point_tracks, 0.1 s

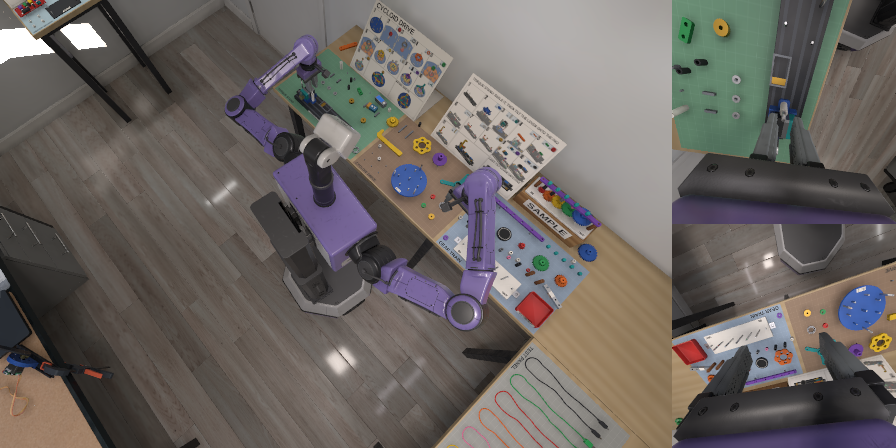R 395 -40 1140, 4 31 95, -57 -78 28, 94. L -102 -583 1509, 4 30 95, -74 65 -18, 21. Base. Camera 1374, -4 -31 -95
0: (470.9, 195.9, 1.026)
1: (470.7, 224.2, 1.124)
2: (447.1, 196.9, 1.156)
10: (307.7, 64.4, 1.395)
11: (307.2, 87.9, 1.505)
12: (314.5, 82.3, 1.513)
base: (0.000, 0.000, 0.000)

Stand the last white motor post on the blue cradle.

0: (470.9, 195.7, 1.026)
1: (470.7, 224.1, 1.124)
2: (447.0, 196.7, 1.156)
10: (307.7, 63.9, 1.393)
11: (307.2, 87.5, 1.503)
12: (314.4, 81.9, 1.510)
